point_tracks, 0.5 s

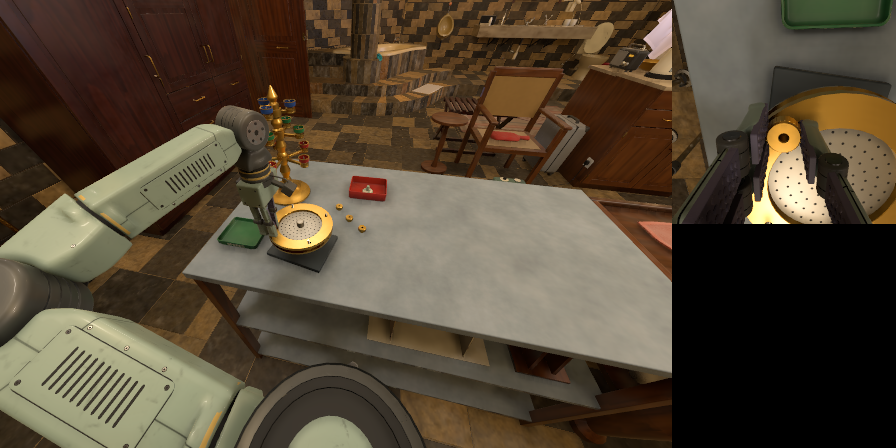R -168 3 579, 1 72 69, 24 -67 70, 23. Base. Head -3 44. Camera 524, 0 -72 -69
0: (258.7, 185.3, 0.495)
1: (266.1, 230.0, 0.564)
2: (273.5, 218.8, 0.593)
base: (0.000, 0.000, 0.000)
head: (-0.055, 0.766)

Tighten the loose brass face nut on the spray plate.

0: (258.4, 184.8, 0.495)
1: (265.5, 224.2, 0.577)
2: (273.4, 223.4, 0.579)
head: (-0.056, 0.765)
